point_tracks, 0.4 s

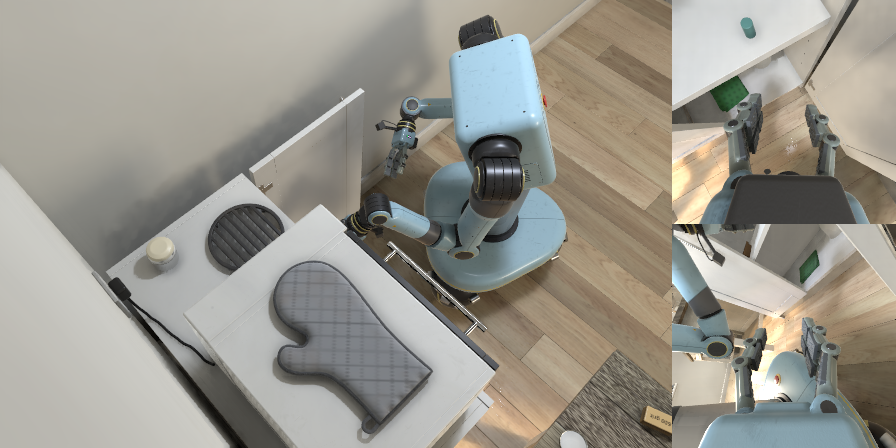R 193 -166 1896, -25 95 -19, -42 7 91, 46. L -25 77 1687, -59 51 62, -19 -84 51, 56. Camera 2005, -1 -50 -87
0: (402.4, 138.3, 1.919)
1: (399.3, 170.6, 1.866)
2: (388.9, 173.7, 1.926)
10: (351.6, 228.7, 1.613)
11: (324.1, 238.3, 1.707)
12: (328.7, 261.0, 1.668)

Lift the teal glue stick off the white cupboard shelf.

0: (401.6, 141.9, 1.936)
1: (398.5, 174.0, 1.883)
2: (388.1, 176.9, 1.943)
10: (351.2, 231.8, 1.628)
11: (323.7, 241.1, 1.722)
12: (328.4, 263.7, 1.683)
